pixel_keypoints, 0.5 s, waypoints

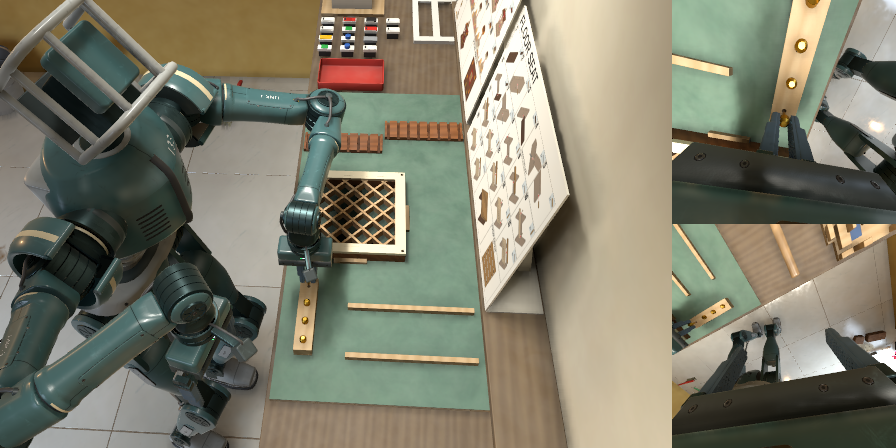R -190 216 939, 2 62 79, -30 76 -58, 110. L -62 116 1346, 2 61 79, -100 -4 5, 13. Base. Camera 2057, -2 -62 -79

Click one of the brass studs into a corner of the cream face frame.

R361650500 L459476524459526522468526523 B500500500
